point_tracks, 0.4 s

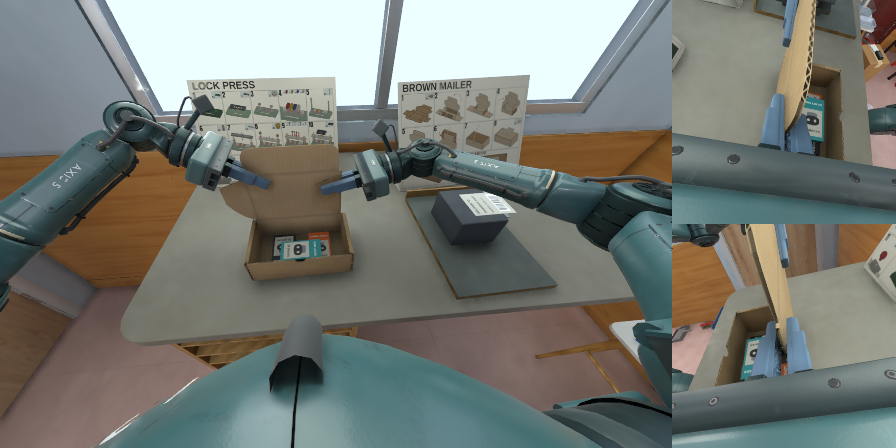R -20 -79 478, -96 27 9, -13 -71 69, 8. L -147 -87 453, 83 32 46, 12 71 -69, 2. Base. Head -7 46. Camera 436, 0 -70 -72
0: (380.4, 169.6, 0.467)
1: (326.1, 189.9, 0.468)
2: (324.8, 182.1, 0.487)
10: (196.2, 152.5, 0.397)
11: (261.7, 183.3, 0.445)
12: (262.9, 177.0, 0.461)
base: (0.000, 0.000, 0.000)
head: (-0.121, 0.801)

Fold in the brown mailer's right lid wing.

0: (380.1, 169.7, 0.466)
1: (325.5, 188.8, 0.470)
2: (324.5, 183.2, 0.484)
10: (190.8, 150.4, 0.393)
11: (256.8, 185.4, 0.432)
12: (259.6, 171.7, 0.466)
